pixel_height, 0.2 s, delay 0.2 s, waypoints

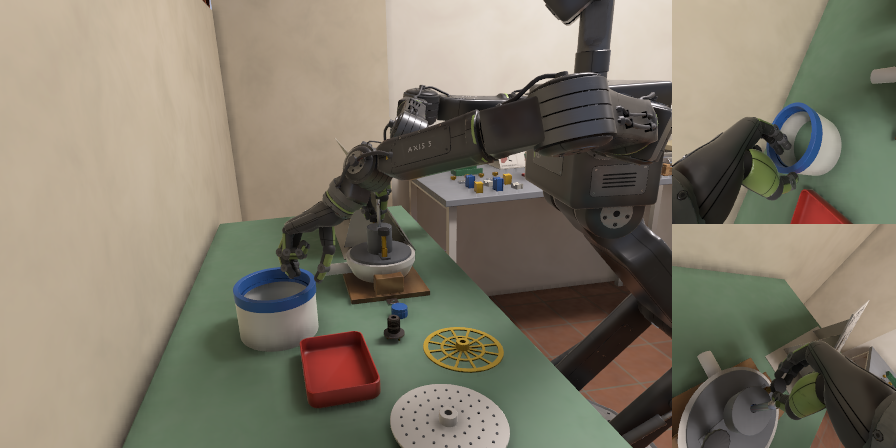R 69 310 1009, -1 100 -1, -55 0 83, 16, tips 14 30 124, 25 62 125, 6 60 124, -10 43 56, -22 42 51. L -77 329 744, -16 97 -19, 89 7 -44, 34, tips 15 -22 124, 24 -71 125, 7 -72 125, -10 -40 66, -21 -39 60. Base. Camera 457, -2 31 95, 100 7 0

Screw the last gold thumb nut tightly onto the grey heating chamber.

R374214145501487500503t499498500i500502500m500503500r500500500l500500500 L306272127500500500501t501500500i500499500m500499500r500499499l500500500 B501500500
